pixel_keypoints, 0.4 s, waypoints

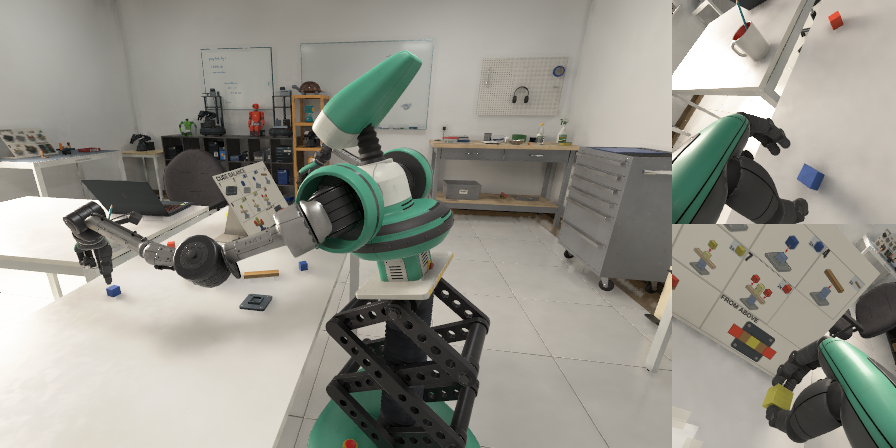R -136 -160 1554, 0 95 32, -96 -9 27, 20, tips 16 28 124, 23 62 125, 6 63 125, -10 43 56, -22 42 51. L -634 138 928, 0 95 32, 60 26 -76, 60, tips 15 -10 124, 24 -85 126, 6 -85 125, -10 -40 66, -22 -39 60. Base. Camera 497, 0 -95 -32

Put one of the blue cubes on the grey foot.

R469409500473448501467447499t501512497i499494498m500495498r500500500l501500500 L264512503283578516264568491t500500500i500500500m500499500r500500500l500500500 B500500500
